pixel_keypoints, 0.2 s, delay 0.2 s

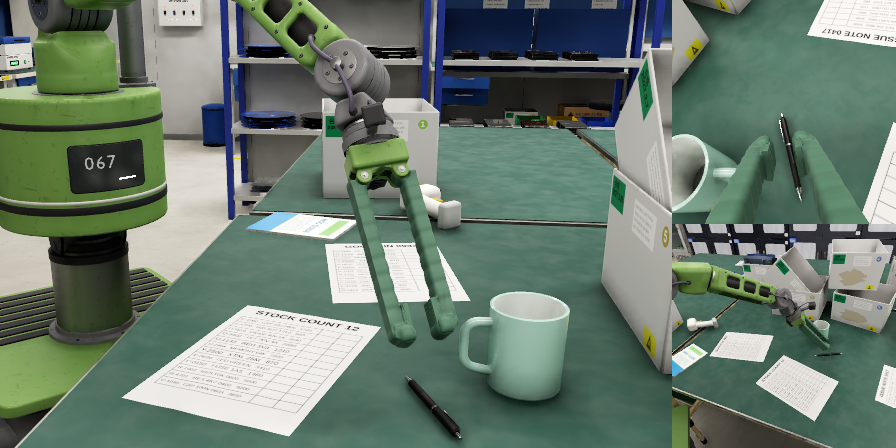R 94 110 812, 23 92 -32, -97 18 -18, 22. Camera 418, 0 -96 -27

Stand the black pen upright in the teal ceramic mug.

R563564511604709510570718504
